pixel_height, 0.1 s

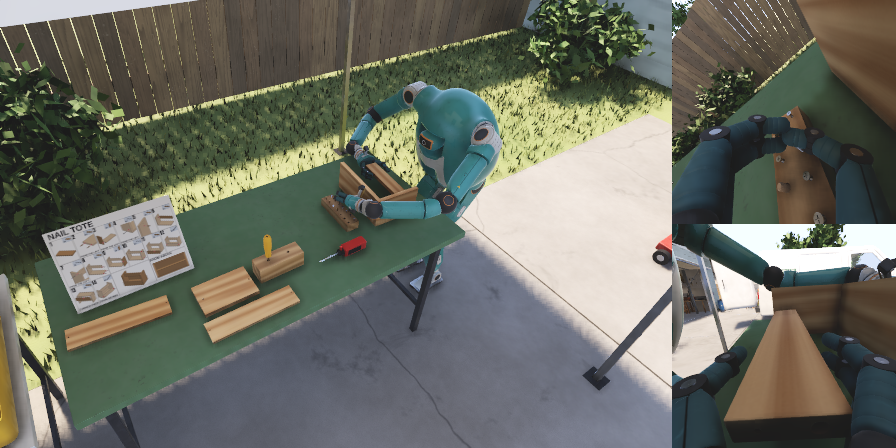R 271 1291 1753, 51 1 -86, -86 0 -51, 82, tips 0 -50 146, 12 49 147, -12 49 146. L 77 1284 1552, -59 34 73, 71 65 27, 0, tips 0 7 129, 12 -3 130, -12 -4 130. Base. Camera 1359, 3 68 73, 100 -5 0

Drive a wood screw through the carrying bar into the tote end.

R378172068500500500499i500500500m500501500 L338197071500500499501t500500499i500500500m500502499 B500500500
